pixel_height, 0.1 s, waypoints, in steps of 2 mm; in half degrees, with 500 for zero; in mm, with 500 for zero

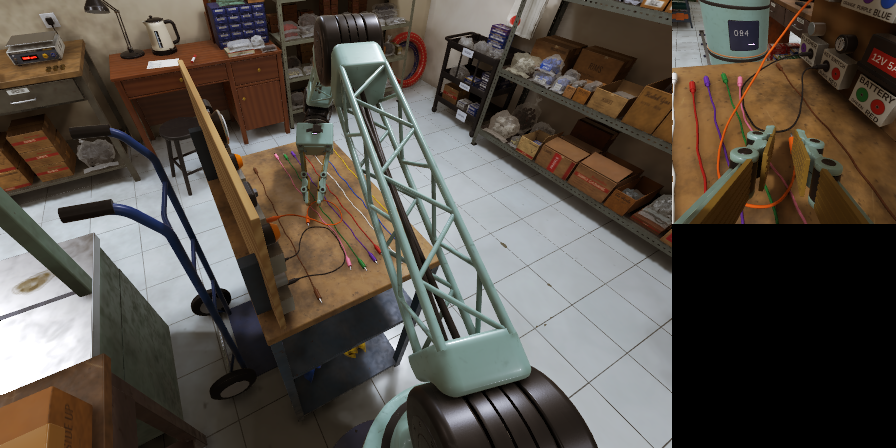R -72 672 754, -2 54 -84, -100 0 2, 24. Camera 1585, 0 73 69, 100 0 0

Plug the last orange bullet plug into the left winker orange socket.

R306207443495482499500
